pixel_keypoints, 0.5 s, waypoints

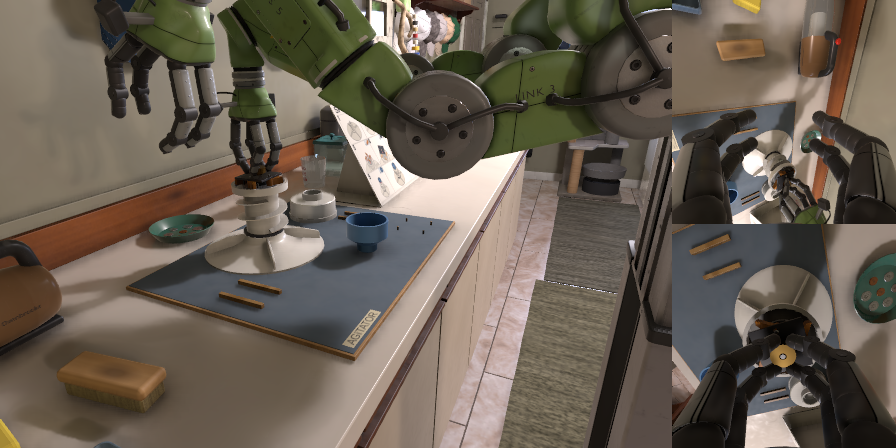R -156 -116 867, 3 93 36, -72 -23 65, 5, tips 19 -11 147, 18 10 146, -18 9 146, -18 -11 146. L -216 -122 523, -39 76 52, -80 -56 22, 62, tips 19 39 146, 18 -39 146, -18 -39 146, -18 39 147. Base. Camera 1299, -3 -93 -36

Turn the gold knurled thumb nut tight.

R415319500426414496415410504t500495500i500505501m500506500r500495500 L340199500t500500500i500499500r500500500 B500500500
